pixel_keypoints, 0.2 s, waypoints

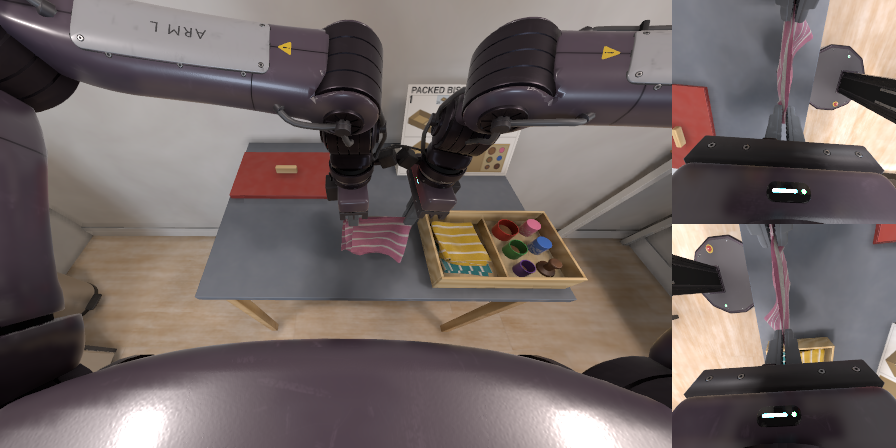R 153 -14 467, -8 55 83, 0 -83 55, 3. L 36 -13 467, 8 55 83, 0 83 -55, 6. Base. Head 0 56. Camera 624, 0 -56 -83

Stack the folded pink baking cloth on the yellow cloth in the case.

R604420473578495472576478481 L519422475519493482519482476 B500500500 E498499
